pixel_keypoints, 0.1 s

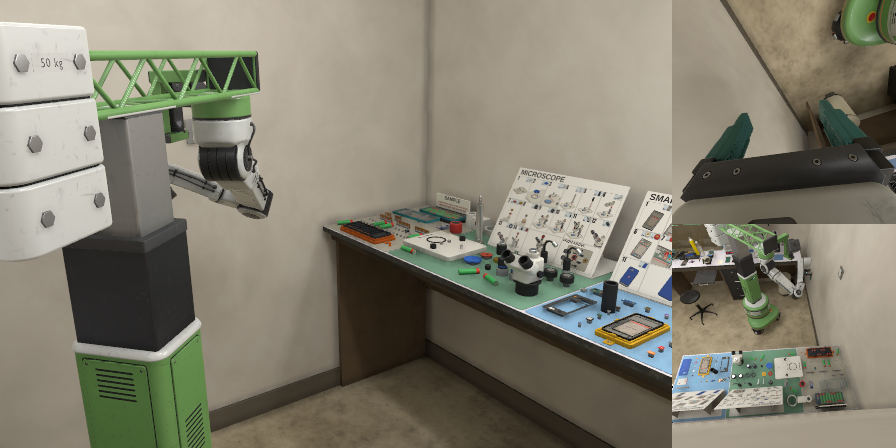R -601 25 1767, -18 96 23, 26 27 -93, 94. Base. Camera 671, -3 -96 -28

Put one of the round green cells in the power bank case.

R313460510313508511311524511
